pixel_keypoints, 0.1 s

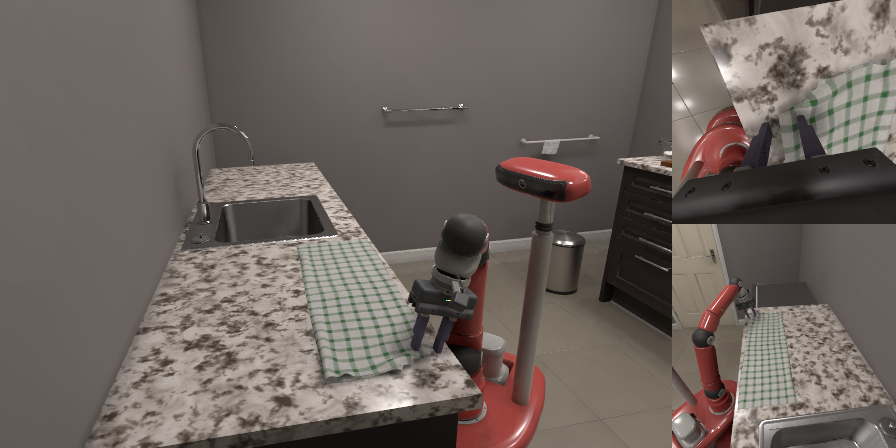R 173 228 811, -24 93 27, -96 -17 -24, 36. Camera 1415, -3 -94 -33

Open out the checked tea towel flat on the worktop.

R606594499592680494582678504
